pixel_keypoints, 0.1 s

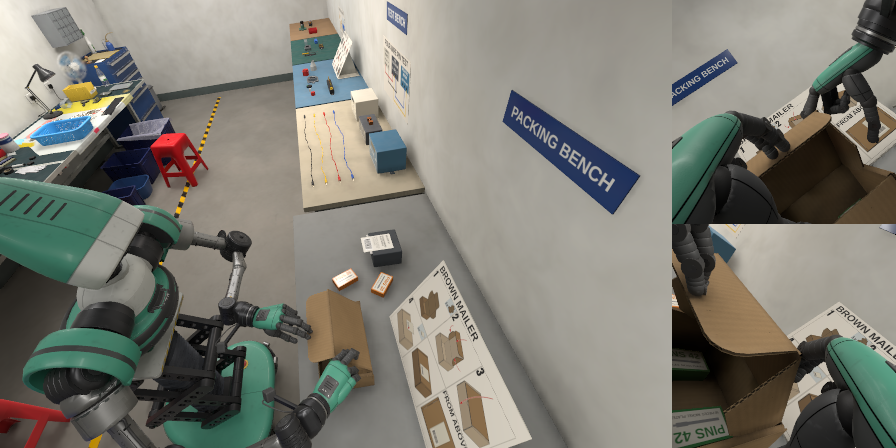R 23 382 792, 38 31 87, 44 -89 13, 74, tips 15 2 124, 23 91 126, 6 91 125, -10 40 66, -22 39 60. L -101 316 856, 81 52 26, -53 48 70, 71, tips 15 -4 125, 23 -89 126, 6 -90 125, -10 -40 66, -21 -39 60. Base. Camera 961, -11 -71 -69

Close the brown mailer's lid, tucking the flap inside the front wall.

R493730522504745519518698518t501500500i500497500m500500500r500500500l500500500 L430651530459682524473674533t500500500i500499500m500501500r500500500l500500500
